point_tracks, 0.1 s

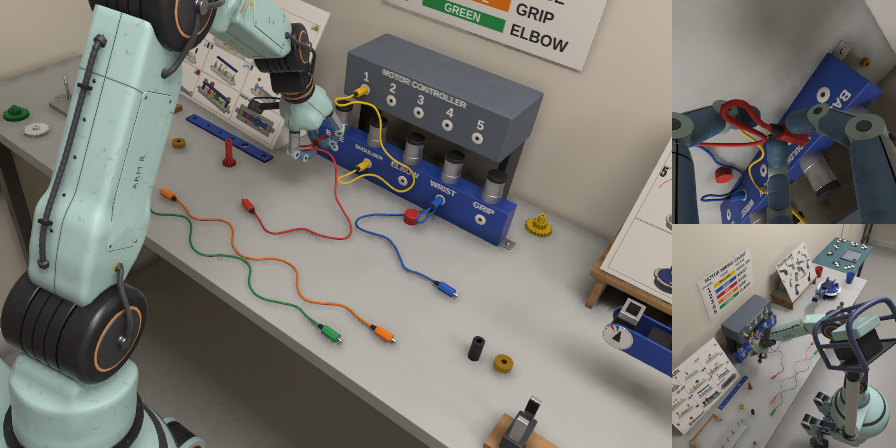R -32 -155 1178, 21 47 86, 57 -77 28, 21, tips 0 -30 139, 13 3 139, -12 0 138. Base. Camera 729, 8 -77 -64
0: (302.0, 101.1, 1.075)
1: (311.9, 149.3, 1.173)
2: (324.3, 133.7, 1.184)
3: (0.000, -0.030, 0.139)
4: (0.013, 0.003, 0.139)
5: (-0.012, 0.000, 0.138)
base: (0.000, 0.000, 0.000)

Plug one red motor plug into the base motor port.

0: (302.1, 101.1, 1.075)
1: (314.3, 146.4, 1.175)
2: (322.1, 136.5, 1.182)
3: (0.000, -0.029, 0.139)
4: (0.002, 0.000, 0.132)
5: (-0.001, 0.001, 0.133)
